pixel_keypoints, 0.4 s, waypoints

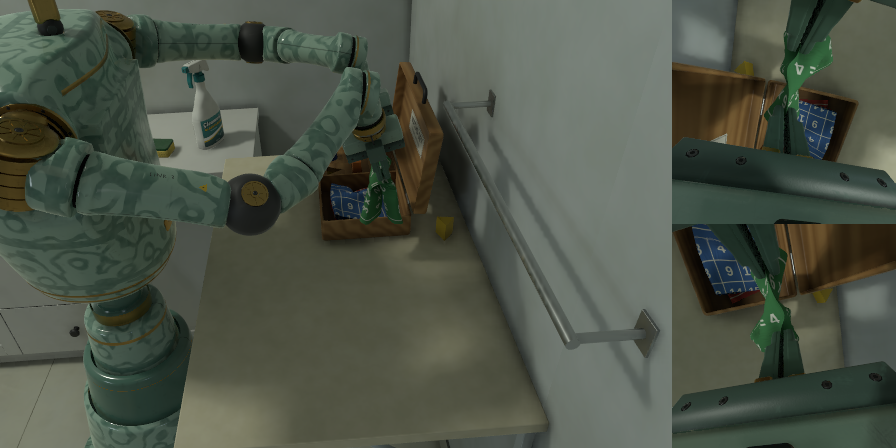R 93 -102 1124, 26 59 76, 95 -27 -11, 3. L 86 -152 1191, 29 87 39, -96 27 12, 4. Base. Camera 805, -4 -80 -60

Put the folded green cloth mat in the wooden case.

R532358499539426500553420499 L524311500533395500546388499 B500573501
